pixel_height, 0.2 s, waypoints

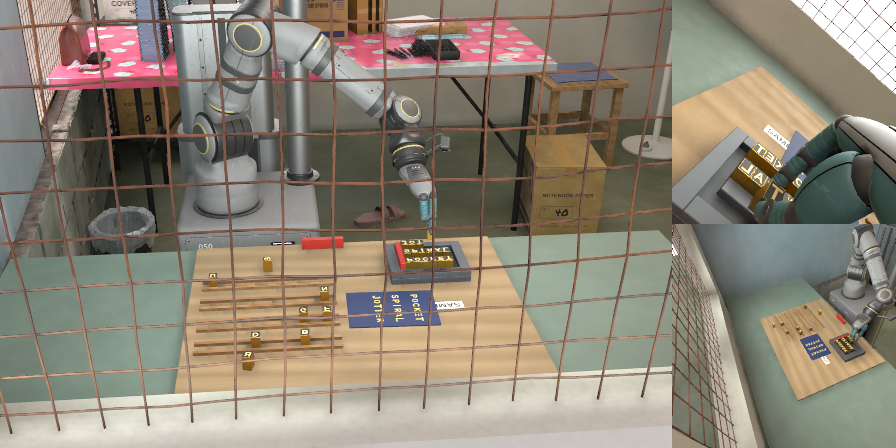R 164 666 1298, 15 97 -16, 7 -17 -98, 4, tips 13 27 104, 13 50 105, 6 37 53. Base. Camera 743, 0 45 89, 100 1 0

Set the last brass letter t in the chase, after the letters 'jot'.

R429227075500500500496t501513495i502487495m500500500 B500500500
